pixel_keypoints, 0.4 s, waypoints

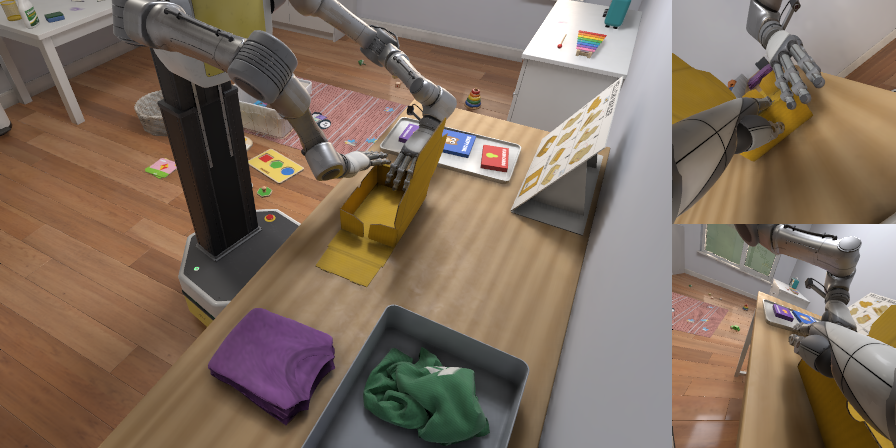R 54 -133 1386, 6 47 88, 75 -60 27, 38, tips 30 105 101, 28 151 109, 5 166 110, -20 155 107. L 210 -143 1407, -10 83 54, 55 -41 73, 38, tips 26 -89 116, 34 -138 119, 6 -147 127, -22 -139 121. Base. Camera 1633, 0 -73 -68

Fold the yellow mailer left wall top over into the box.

R515381480506430479523411483t500500500i500503496m500500500r502488512 L576374502573425500566432511t500499499i497518511m500499499r500500500 B500500500
